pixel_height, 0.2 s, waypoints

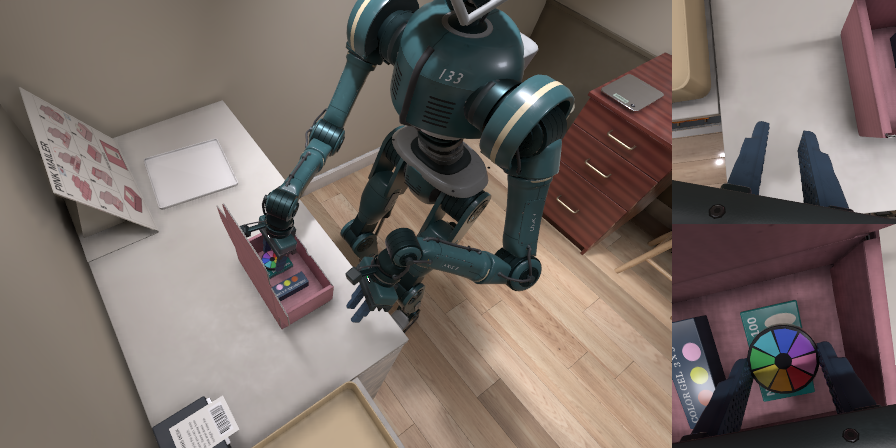R -116 930 549, -16 98 -8, -56 -2 83, 55. L 87 856 372, -39 88 -27, -25 18 95, 26. Base. Camera 977, 4 81 58, 100 -5 0

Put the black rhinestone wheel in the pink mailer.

R273260028500500500490 L354310121 B500500500
